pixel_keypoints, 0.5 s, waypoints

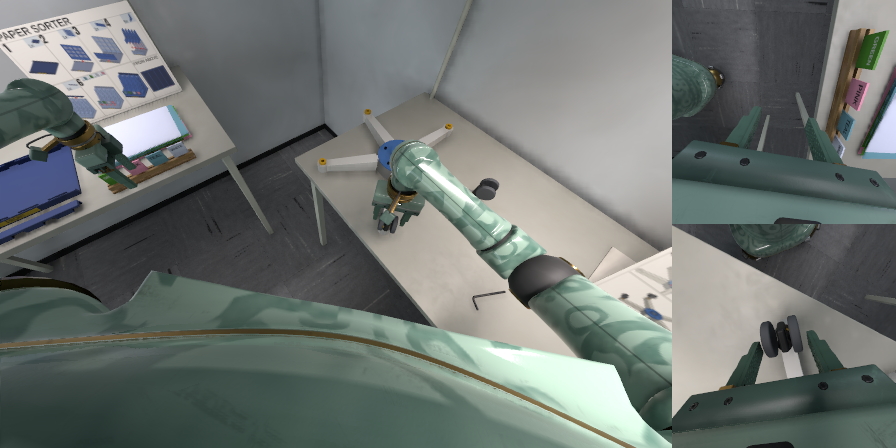R 144 -16 606, -1 47 88, -96 -25 12, 62. L -573 -137 622, 1 45 89, -42 -81 42, 62. Base. Camera 617, 0 -46 -89

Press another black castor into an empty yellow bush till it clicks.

R570424409571486411544459439 L251375500 B500500500
